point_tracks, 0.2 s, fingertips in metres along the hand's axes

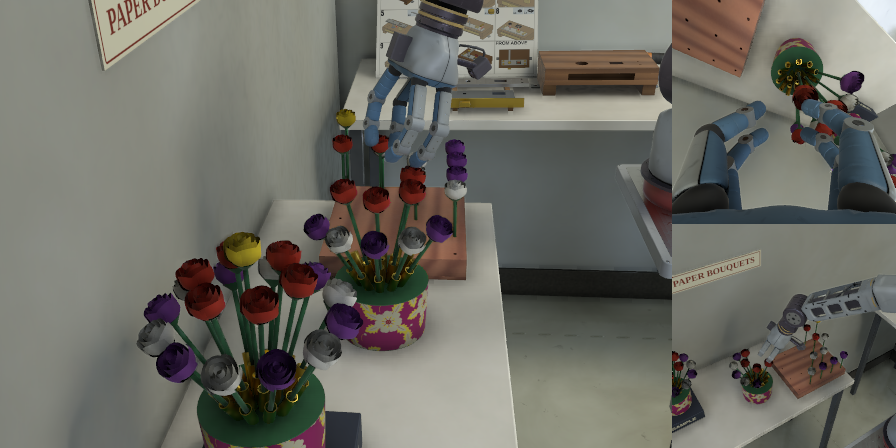R 75 -99 961, -31 89 32, 39 43 -81, 39, tips 18 -28 147, 18 28 146, -18 28 146, -18 -28 146. Camera 575, -5 -88 -47
0: (427.4, 53.3, 0.922)
1: (383.7, 136.9, 0.985)
2: (405.1, 153.2, 0.937)
3 thumb: (0.018, -0.028, 0.147)
4 index: (0.018, 0.028, 0.146)
5 middle: (-0.018, 0.028, 0.146)
6 ring: (-0.018, -0.028, 0.146)

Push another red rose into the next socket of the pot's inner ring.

0: (428.5, 49.7, 0.922)
1: (383.8, 132.9, 0.987)
2: (406.3, 150.1, 0.936)
4 index: (0.018, 0.030, 0.148)
